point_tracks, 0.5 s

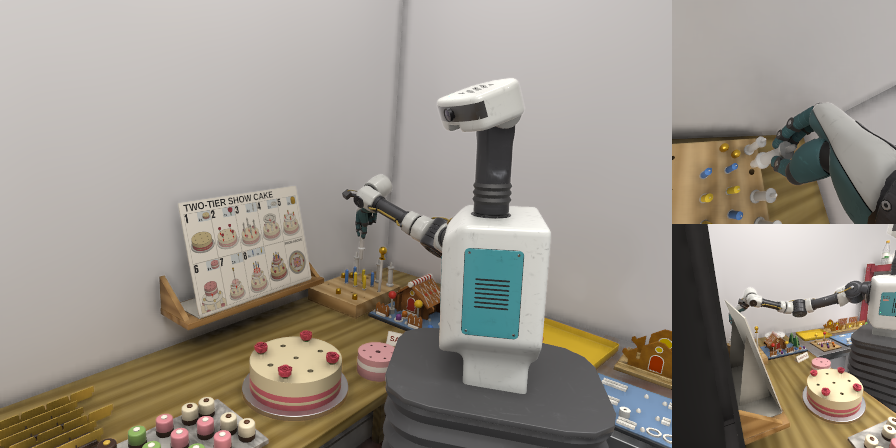R 95 35 1794, -4 95 30, -21 -31 93, 8, tips 16 35 124, 24 57 125, 6 58 126, -10 41 58, -21 40 52. Base. Camera 691, 4 -97 -25
0: (363.5, 200.4, 1.758)
1: (362.5, 234.1, 1.781)
2: (360.5, 231.6, 1.807)
3: (0.016, 0.035, 0.124)
4: (0.024, 0.057, 0.125)
5: (0.006, 0.058, 0.126)
6: (-0.010, 0.041, 0.058)
7: (-0.021, 0.040, 0.052)
base: (0.000, 0.000, 0.000)

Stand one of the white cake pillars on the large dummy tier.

0: (342.4, 187.7, 1.660)
1: (341.4, 223.2, 1.687)
2: (338.8, 221.4, 1.704)
3: (0.016, 0.055, 0.116)
4: (0.021, 0.047, 0.121)
5: (0.005, 0.047, 0.121)
6: (-0.011, 0.042, 0.057)
7: (-0.021, 0.042, 0.051)
